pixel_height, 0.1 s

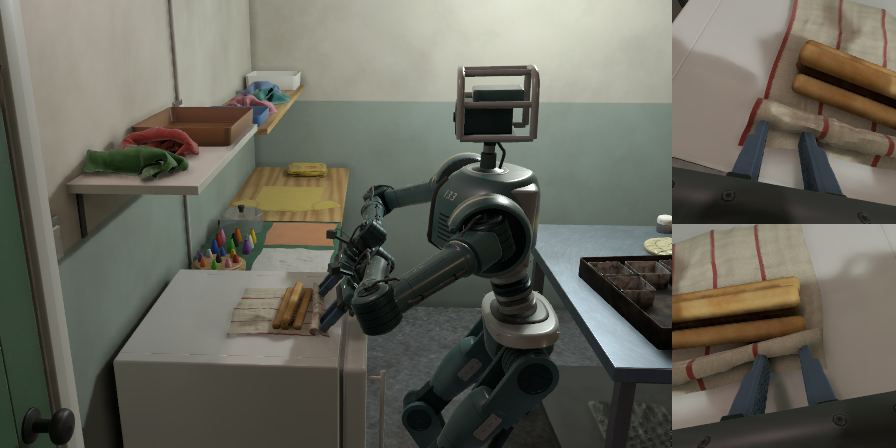R -36 748 1666, -65 76 -2, -2 1 100, 30. L -29 751 1468, -64 77 -2, -4 0 100, 32. Base. Camera 773, 0 32 95, 100 0 0

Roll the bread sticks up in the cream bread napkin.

R322290020500500500500 L323323019500500500500 B500500500
